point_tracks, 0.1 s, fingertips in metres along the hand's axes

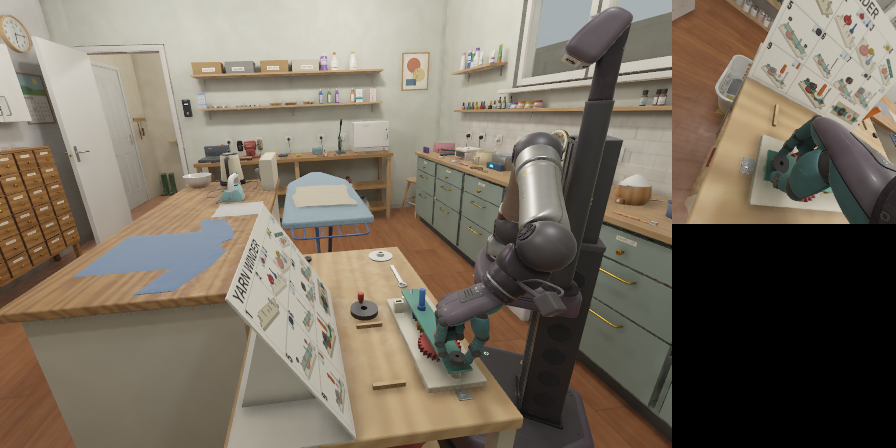R 212 231 558, 4 94 34, -98 -2 18, 11, tips 14 28 124, 16 63 125, 7 45 63, -10 43 56, -22 42 51. Base. Camera 469, -4 -94 -33
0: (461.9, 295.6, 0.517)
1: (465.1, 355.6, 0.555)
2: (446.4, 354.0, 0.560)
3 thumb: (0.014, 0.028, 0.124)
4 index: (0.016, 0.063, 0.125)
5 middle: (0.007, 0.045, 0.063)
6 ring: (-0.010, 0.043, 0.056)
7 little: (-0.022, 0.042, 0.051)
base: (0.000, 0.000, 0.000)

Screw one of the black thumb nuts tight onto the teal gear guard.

0: (463.0, 297.1, 0.517)
1: (462.3, 356.9, 0.555)
2: (450.1, 355.2, 0.560)
3 thumb: (0.019, 0.047, 0.118)
4 index: (0.018, 0.047, 0.120)
6 ring: (-0.011, 0.043, 0.056)
7 little: (-0.021, 0.042, 0.051)
